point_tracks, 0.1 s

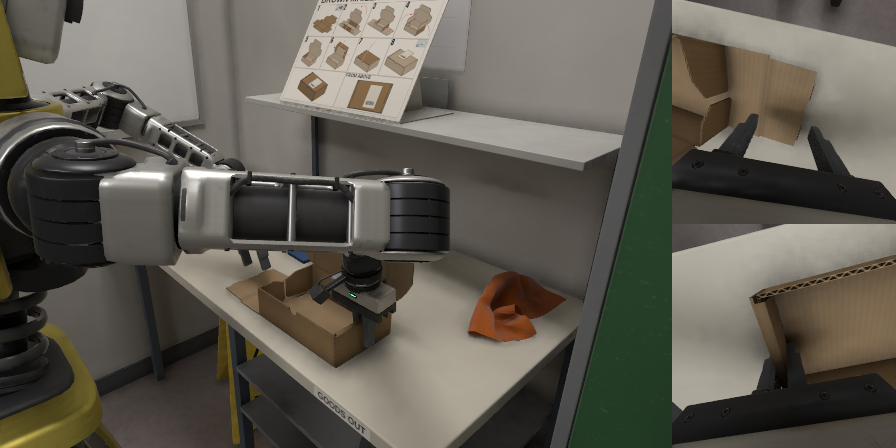R 53 206 868, 7 89 46, -69 -29 66, 9. L -183 87 1084, 24 93 27, -65 -6 76, 70. Base. Camera 550, 0 -92 -39
0: (361.5, 281.4, 0.813)
1: (370.0, 339.7, 0.858)
2: (358.4, 332.6, 0.877)
10: (239.3, 211.5, 1.051)
11: (244.9, 258.8, 1.118)
12: (265.4, 263.3, 1.050)
base: (0.000, 0.000, 0.000)

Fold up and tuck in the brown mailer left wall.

0: (363.9, 283.7, 0.810)
1: (368.8, 340.0, 0.861)
2: (360.8, 334.7, 0.874)
10: (239.5, 220.8, 1.059)
11: (244.9, 267.1, 1.126)
12: (265.4, 272.2, 1.058)
